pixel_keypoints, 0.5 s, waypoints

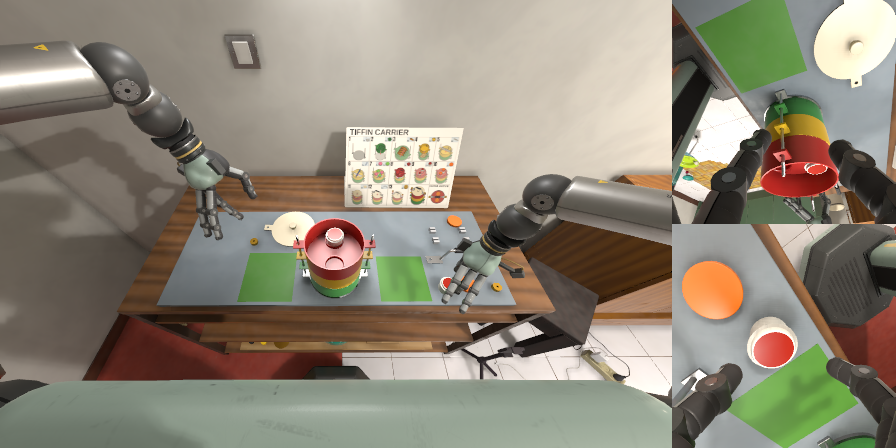R 344 155 648, -19 69 70, -48 55 -68, 65, tips 0 -42 145, 23 100 131, 0 41 147, -23 100 131. L -236 -44 561, 36 65 67, 42 -75 50, 45, tips 0 44 145, 23 -92 137, 0 -18 157, -23 -92 137. Base. Head 0 52. Camera 699, 0 -61 -79

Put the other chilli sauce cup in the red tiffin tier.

R636555565614573559610607555t500500500i500504496m500500500r500504496 L368413500t500500500i500500500m500500500r500500501 B500500500 E501500
